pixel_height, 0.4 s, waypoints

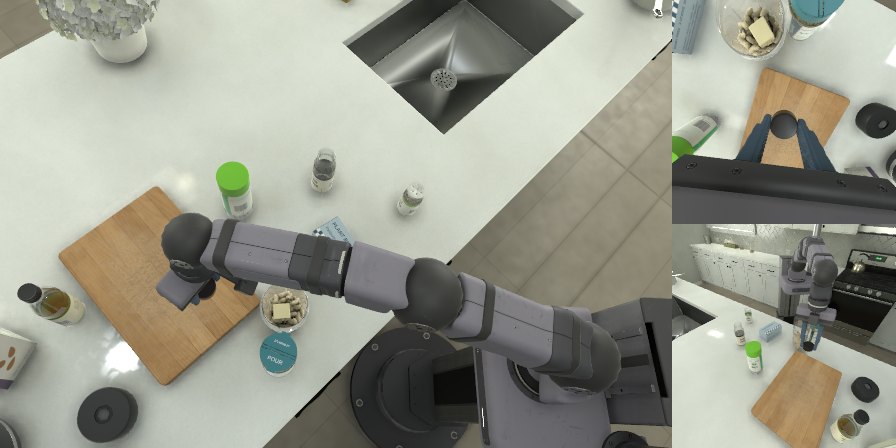R -148 864 209, -9 100 2, -57 -3 -82, 44. Camera 1024, 10 93 36, 99 -11 0

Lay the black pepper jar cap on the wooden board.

R197302078498514501490
